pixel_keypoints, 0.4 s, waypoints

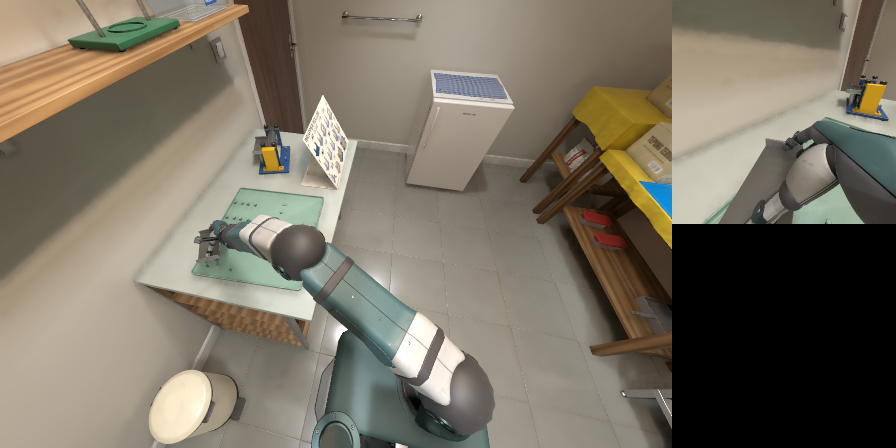R -463 65 831, -62 58 53, -23 -78 58, 68, tips 21 -16 121, 22 99 126, 6 35 76. Base. Camera 803, 0 -60 -80

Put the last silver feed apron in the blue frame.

R386494494372543484375505504t503480488i500514495m500500500 B500500500
